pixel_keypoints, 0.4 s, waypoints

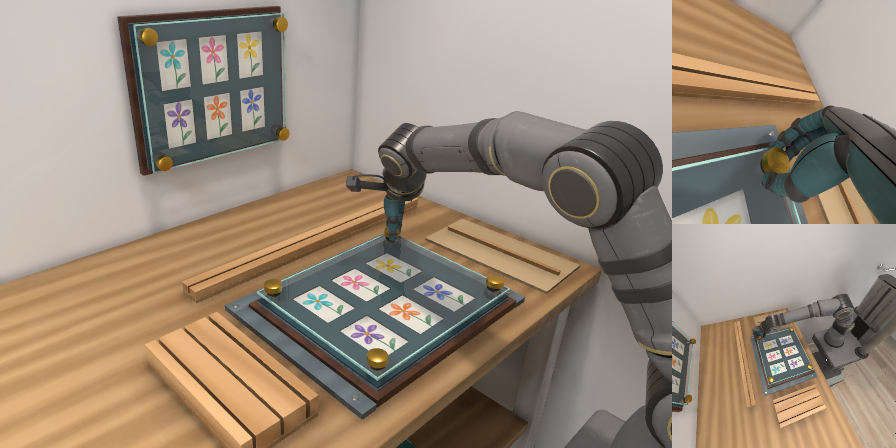R 102 14 997, -3 90 44, 18 -43 89, 18, tips 12 24 104, 20 56 104, 5 53 105. Base. Camera 511, 2 -89 -45

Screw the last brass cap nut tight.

R559416497549511511559507488t504512497i499494498m500496499 B500499500
